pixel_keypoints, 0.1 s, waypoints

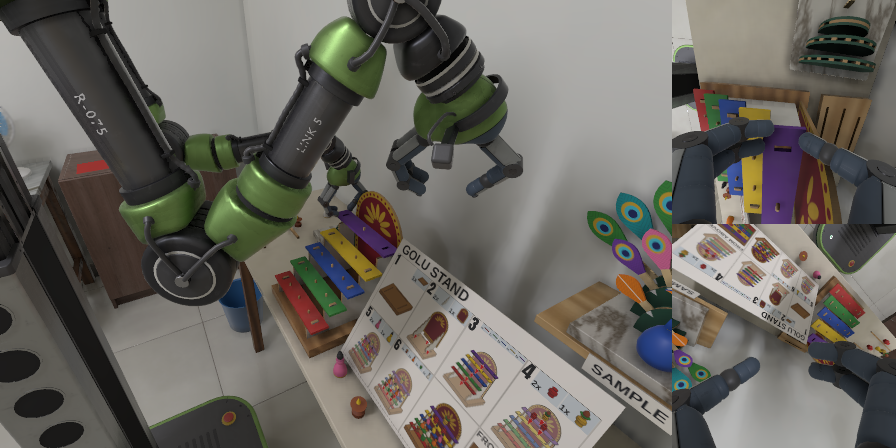R 140 -42 451, 12 64 76, -94 -16 29, 46, tips 0 -32 129, 12 31 130, -12 31 130. L 18 -31 955, -2 86 51, 88 -22 41, 28, tips 0 23 129, 12 -18 129, -12 -26 131. Base. Camera 666, -1 -86 -51

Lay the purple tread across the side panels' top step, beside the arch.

R622324501637455499580443502t500500500i500500500m500500500 L507425504511484501501487508t500495497i500500500m500510496 B500500500
